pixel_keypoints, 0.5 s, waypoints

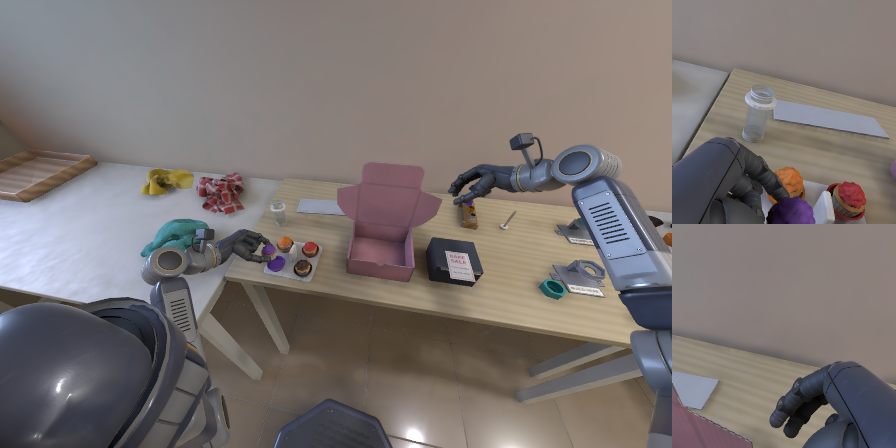R 321 -76 595, -56 52 64, 18 -69 70, 26, tips 15 26 124, 23 67 125, 6 67 125, -10 40 66, -21 39 59. L -195 78 636, 77 38 51, 12 69 -71, 21, tips 15 -21 124, 15 -71 125, 7 -44 65, -10 -41 59, -21 -40 53. Base. Camera 578, 0 -71 -70

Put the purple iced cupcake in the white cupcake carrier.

R666410500621465495617448505t500500500i500500500m500499500r500500500l501500501 L395527537435553543436542526t500495499i501505499m500500500r500500500l501501500 B500500500
